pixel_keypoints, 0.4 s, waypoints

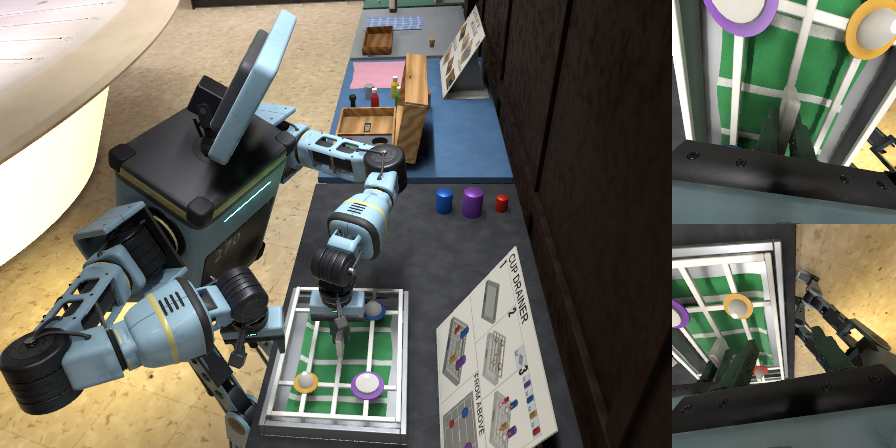R -147 245 1074, 5 62 79, -100 9 0, 68. L 11 249 1195, 8 80 59, -99 -1 13, 14. Base. Camera 999, -7 -80 -60

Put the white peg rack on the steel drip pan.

R415640500 L500612505499670505509669506 B500500500
